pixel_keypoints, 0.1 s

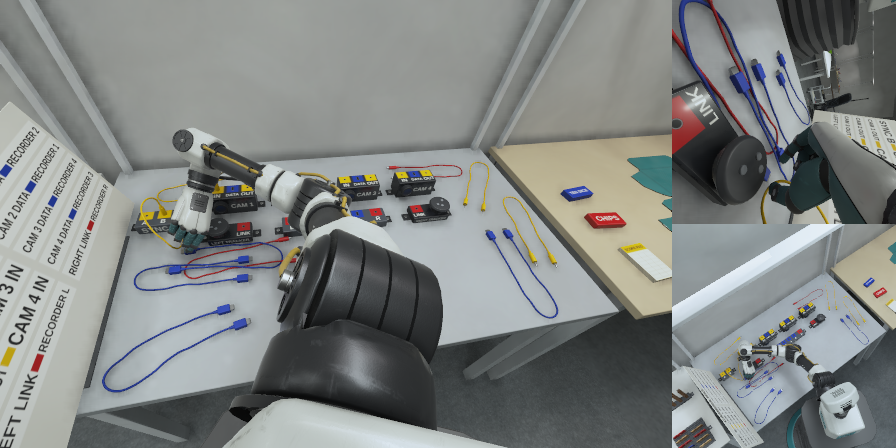R -358 43 713, -57 64 52, 26 74 -63, 16, tips 15 25 124, 15 68 126, 6 44 74, -10 40 66, -22 39 60. Base. Head -78 48. Camera 1408, 6 -66 -75

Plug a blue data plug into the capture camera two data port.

R371487528354525525353541525t500500500i500500500m500500499r500500500l501500500 B500500500
